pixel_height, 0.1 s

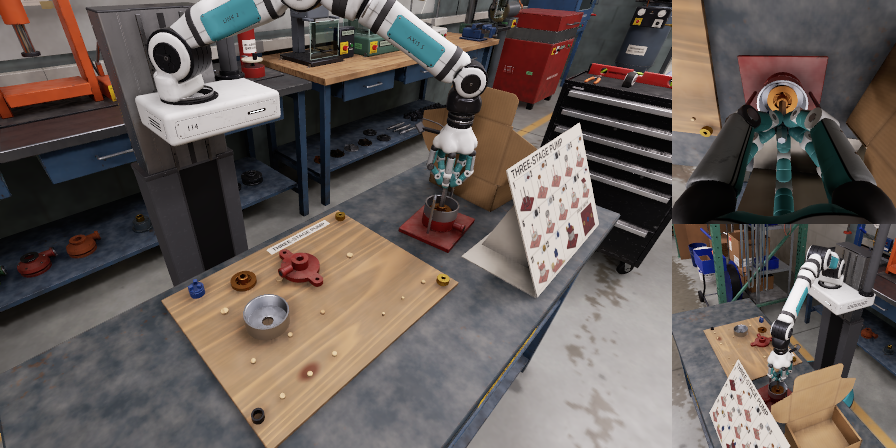R 295 456 834, 0 100 0, 100 0 -3, 15, tips 0 -15 146, 12 -4 145, 8 11 147, -10 14 146, -18 -6 146. Base. Camera 609, 1 59 81, 100 -1 0

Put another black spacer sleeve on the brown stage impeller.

R443189120500500500485t500513492i485504490m489485489r508485490l518506489 B500500500
